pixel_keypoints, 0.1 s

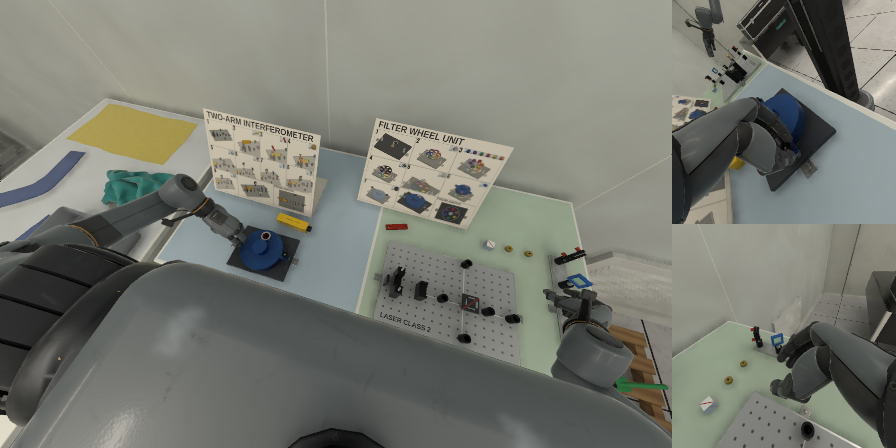R 566 179 566, 8 -20 98, 99 12 -6, 29, tips 17 24 124, 26 69 125, 6 70 124, -13 41 67. L -337 54 752, 0 46 89, -88 -42 22, 11, tips 17 -32 123, 25 -60 124, 6 -60 125, -14 -43 56. Base. Head 17 62. Camera 747, 0 -47 -88

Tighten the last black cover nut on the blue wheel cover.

R775650499710602499733607498t500499500i500500500m500501500r500500499 L383498500397520498402525501t504471488i499511496m500515493r500500500 B500500500
